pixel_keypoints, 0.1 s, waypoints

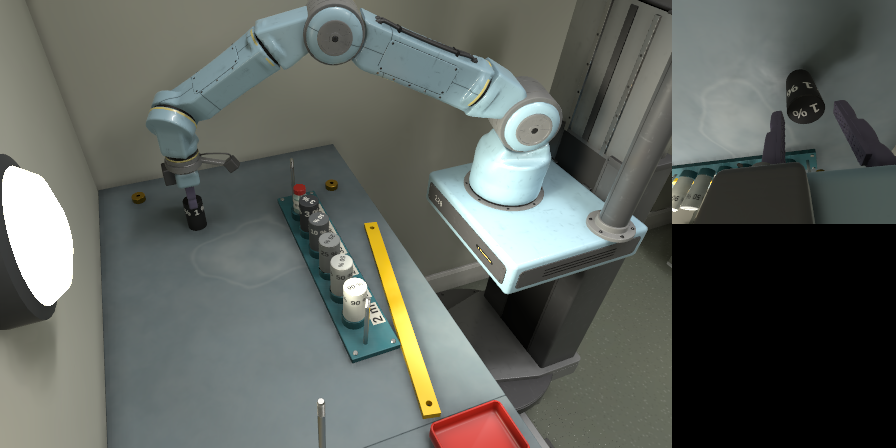R -296 -47 1050, -1 76 65, -35 -61 71, 50. Camera 736, 0 -76 -65

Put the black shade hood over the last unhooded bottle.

R347400510360487510355457509
